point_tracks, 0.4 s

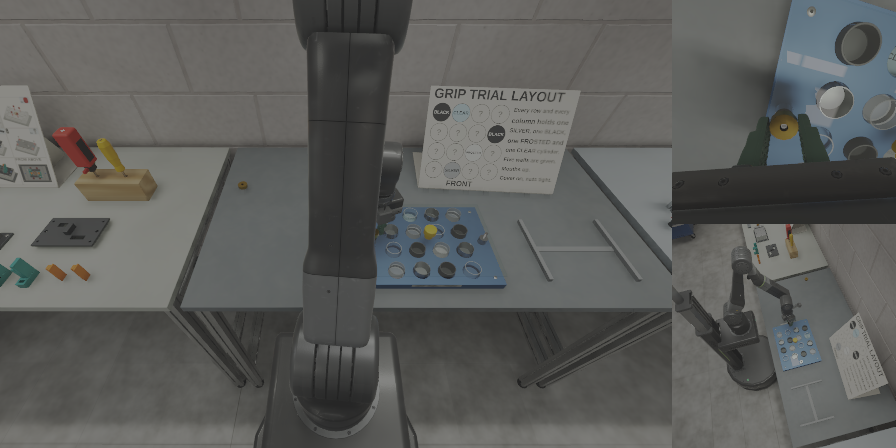R 97 19 788, 0 65 76, 94 -25 22, 29. Base. Head 0 49. Camera 670, 0 -66 -75
0: (377.5, 196.8, 0.698)
1: (363.7, 232.7, 0.783)
2: (381.1, 228.0, 0.794)
base: (0.000, 0.000, 0.000)
head: (-0.001, 0.851)

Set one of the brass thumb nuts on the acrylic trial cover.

0: (377.2, 196.7, 0.697)
1: (369.0, 228.6, 0.792)
2: (376.0, 232.0, 0.784)
head: (-0.003, 0.850)
